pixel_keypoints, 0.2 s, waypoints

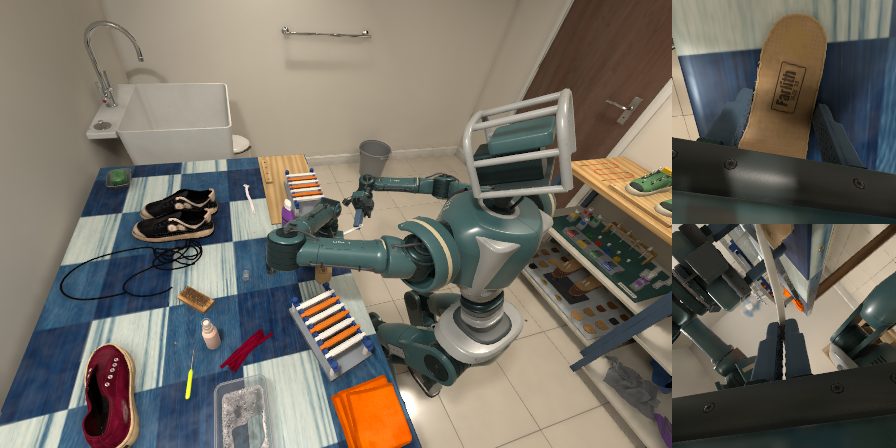R 78 4 1132, -22 81 -55, 36 59 72, 5. L -42 133 1070, -10 87 48, -99 -9 -6, 61. Base. Camera 1594, 10 -72 -69

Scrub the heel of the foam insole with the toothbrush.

R522464497515500501516503494 L490511500478554500497557500 B500500500
